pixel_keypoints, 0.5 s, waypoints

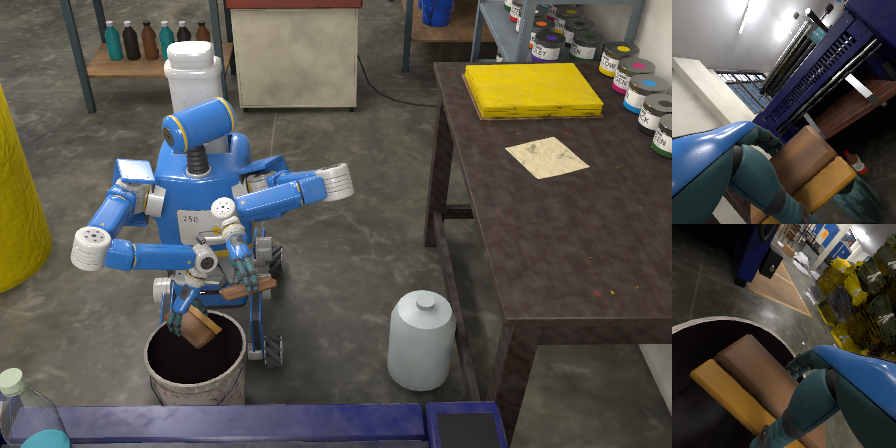R -448 305 2109, 6 74 67, -72 50 -48, 89, tips 15 -7 124, 21 97 125, 5 97 126. L -236 164 1805, 25 96 9, -35 0 94, 89, tips 14 8 124, 21 -96 125, 4 -97 125. Base. Camera 1925, 0 -78 -62

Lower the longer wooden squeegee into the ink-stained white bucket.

R347606500368632498343658501t504563494i499460498m500475498 L399526500406588496414592504t503434493i499544494m500523498 B541496500
